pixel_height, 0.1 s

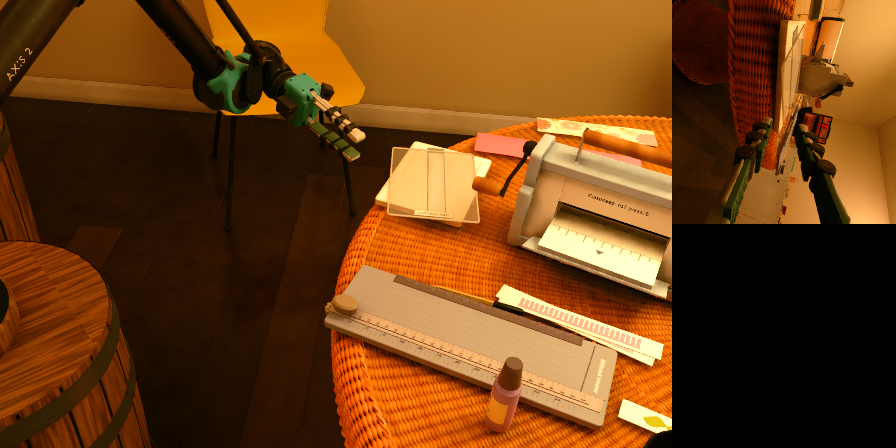R 48 627 1051, 69 24 -69, 14 -97 -19, 33. Camera 668, 2 61 79, 100 -3 0

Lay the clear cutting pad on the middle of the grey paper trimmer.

R360137025487500490500
